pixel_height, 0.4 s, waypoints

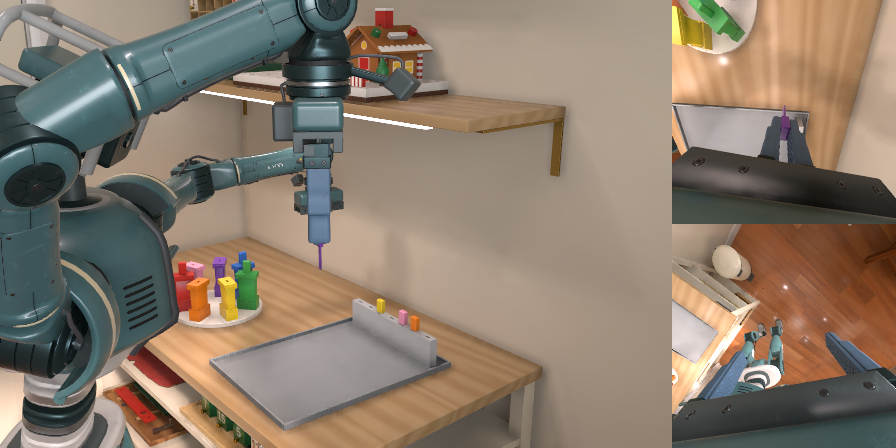R -18 197 703, 0 100 0, 1 0 -100, 110. L -44 525 1643, 1 100 0, 90 -1 44, 11. Base. Camera 737, 0 28 96, 100 1 0

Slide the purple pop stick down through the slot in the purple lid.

R319212540 L268221236500522501489 B500500500
